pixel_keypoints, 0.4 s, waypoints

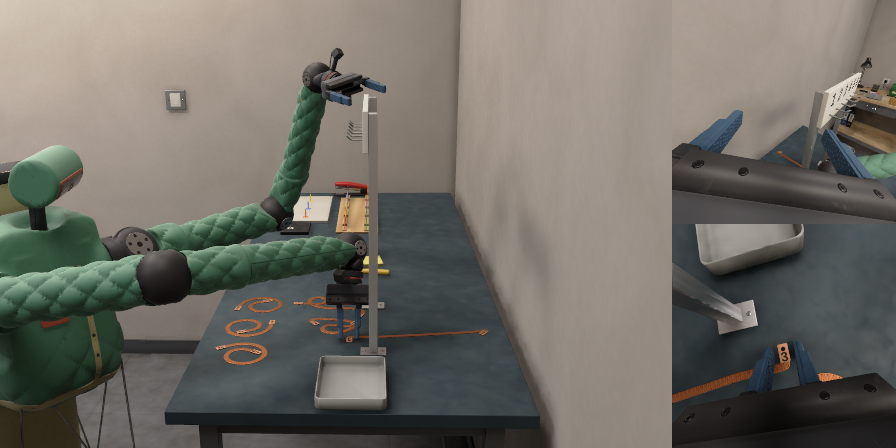R 31 267 1824, -1 98 -20, -100 0 6, 27. L 77 -344 2008, 62 35 -70, -78 36 -51, 110. Camera 790, -2 -96 -28

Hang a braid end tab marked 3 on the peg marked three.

R512589500516663500508663500 L500291500509316500546296500
